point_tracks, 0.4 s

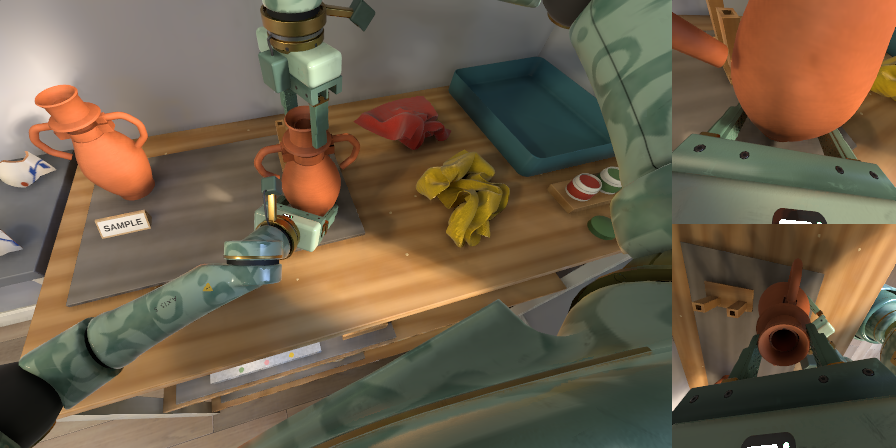R -46 -146 427, -1 55 84, 64 65 -42, 58. L -50 -39 572, 31 -44 84, 94 29 -19, 85. Base. Camera 491, 0 -55 -84
0: (295.5, 38.5, 0.327)
1: (289.4, 113.1, 0.444)
2: (320.3, 139.3, 0.411)
10: (282.1, 231.1, 0.470)
11: (334.6, 210.7, 0.562)
12: (286.1, 196.2, 0.582)
base: (0.000, 0.000, 0.000)

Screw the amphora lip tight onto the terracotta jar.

0: (295.2, 38.0, 0.327)
1: (289.4, 113.8, 0.442)
2: (320.0, 137.6, 0.413)
10: (282.3, 231.1, 0.471)
11: (332.2, 209.9, 0.563)
12: (288.2, 197.1, 0.582)
